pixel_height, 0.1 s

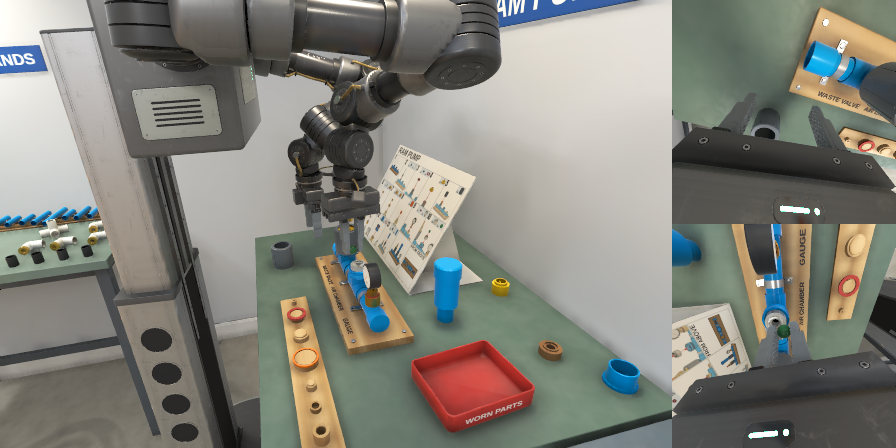R 13 346 710, -1 100 0, -93 -1 -36, 18. L -85 389 926, 0 100 0, 30 0 -95, 74. Base. Camera 491, -2 38 92, 100 6 0

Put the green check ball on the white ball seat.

R357244143500500500497 L313227102500500500500 B500500500
